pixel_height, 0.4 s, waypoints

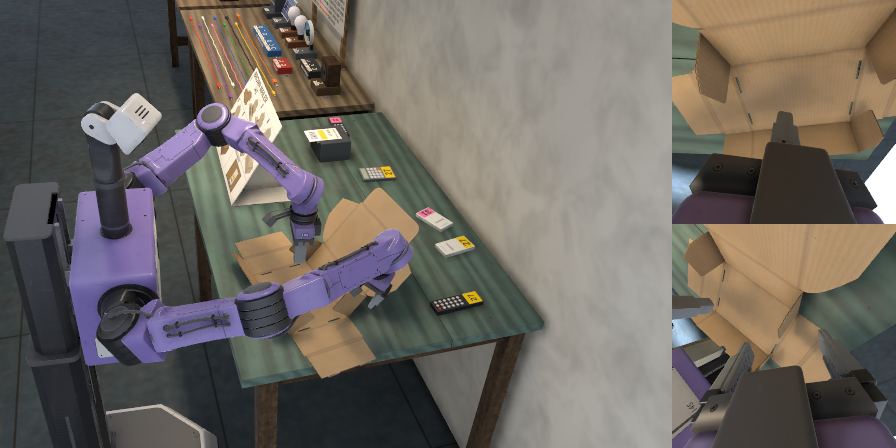R 122 1099 1245, -29 89 36, 86 41 -31, 93. L -16 1121 1384, -3 100 -2, 17 -1 -98, 0. Base. Camera 1229, 4 59 81, 100 -7 0

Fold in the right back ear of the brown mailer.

R346287132485442471501 L257236134485476527500 B500500501
